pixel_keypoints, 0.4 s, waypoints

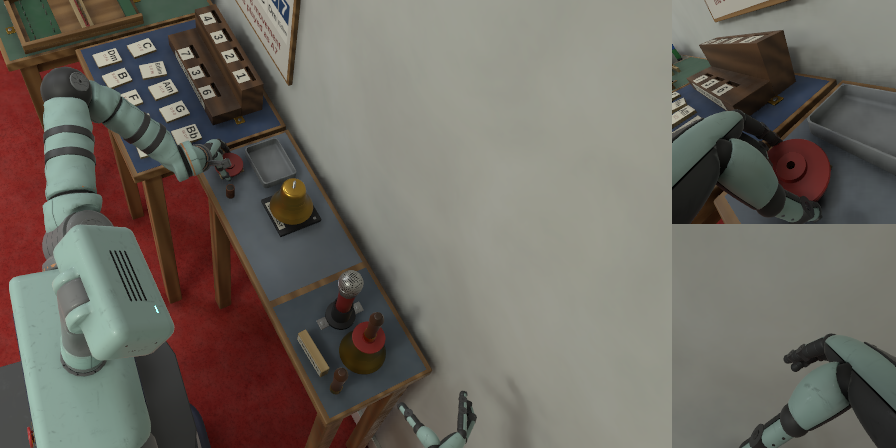R 153 282 1078, -18 -66 73, 98 -12 14, 81, tips 13 -10 103, 18 89 104, 3 90 105. L -265 -146 1686, 36 44 82, 8 86 -50, 42, tips 12 -2 105, 12 -76 106, 5 -37 58. Base. Camera 1416, 12 -51 -85

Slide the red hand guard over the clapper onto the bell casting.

R620864500565773501626759500 L364356475390410478390386474t502479499i501520499m500500498
